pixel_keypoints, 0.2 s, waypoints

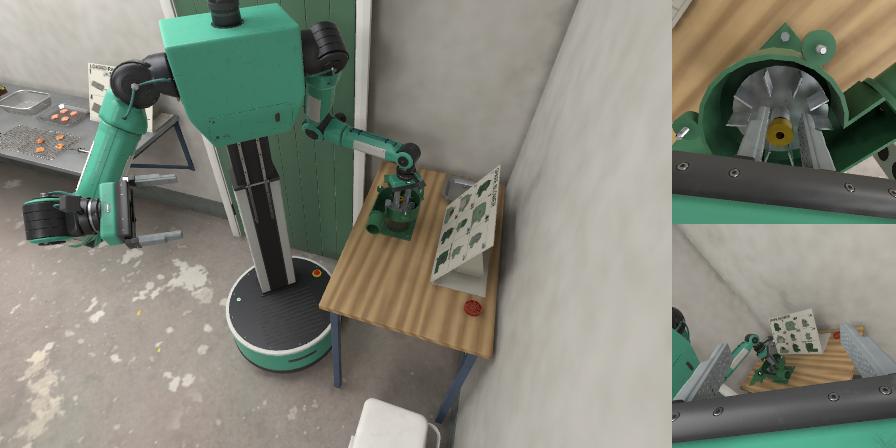R -316 -34 745, 95 -14 27, 23 91 -34, 110. L 254 -91 1482, 2 70 71, -95 22 -20, 30. Base. Camera 1151, -2 -70 -72

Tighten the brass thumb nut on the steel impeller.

R269486499 L569425504559464503571459503 B500500500
